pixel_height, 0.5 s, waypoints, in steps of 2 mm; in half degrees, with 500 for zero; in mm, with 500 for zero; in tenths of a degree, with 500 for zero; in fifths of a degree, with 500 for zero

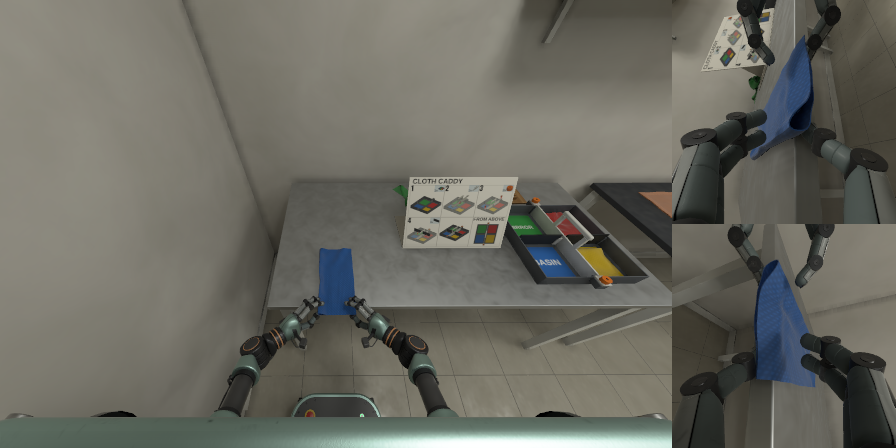R 50 781 298, -73 22 64, -1 -95 31, 32, tips 0 -25 145, 12 24 146, -12 25 146. L -60 780 297, 73 21 65, 0 95 -31, 33, tips 0 25 145, 12 -25 146, -12 -25 146. Base. Head 0 49. Camera 1595, 0 75 66, 100 0 0

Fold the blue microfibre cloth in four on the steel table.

R349307406500500500486t500507500i500492500m500493500 L318307406500499500485t500493500i500508500m500508500 B500500500
